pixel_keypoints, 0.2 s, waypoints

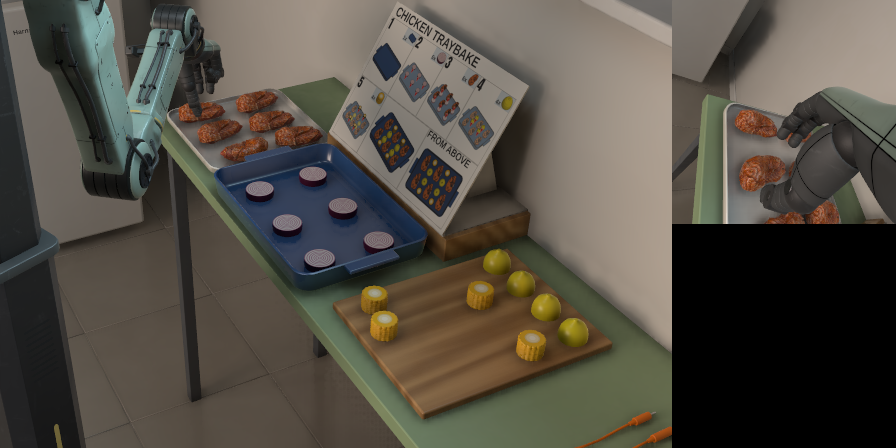R -280 -263 2036, 11 78 62, 8 -63 77, 65, tips 19 14 148, 31 98 150, 8 98 150, -13 48 79. Base. Camera 1900, 2 -83 -56

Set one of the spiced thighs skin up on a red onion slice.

R357239507373330507370296509t500500500i500499500m500500500r500500500 B500500500
